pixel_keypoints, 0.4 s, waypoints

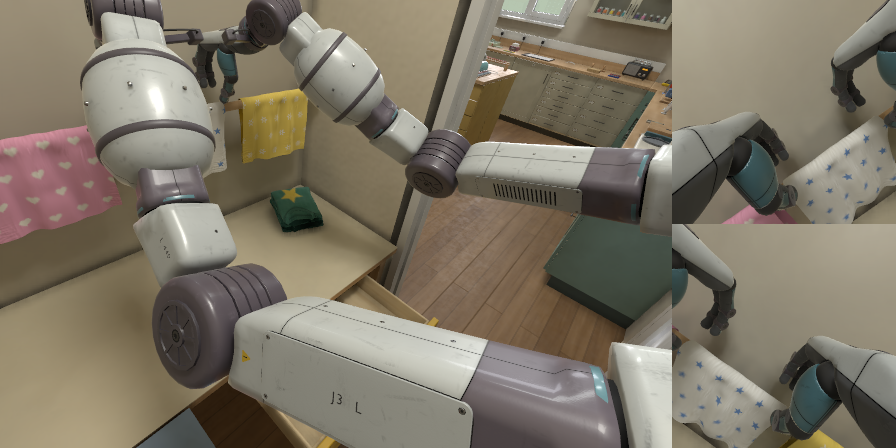R -289 -326 797, -35 62 70, -72 -66 23, 44, tips 21 26 153, 30 91 154, 6 90 154. L -413 -255 678, -30 59 75, 60 73 -34, 44, tips 21 -26 153, 29 -90 155, 6 -90 154. Base. Camera 1526, 12 -78 -61

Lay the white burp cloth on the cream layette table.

R381256554386338548368312549t500500500i500500500m500500500 L292266570307360560295330561t500500500i500500500 B500500500
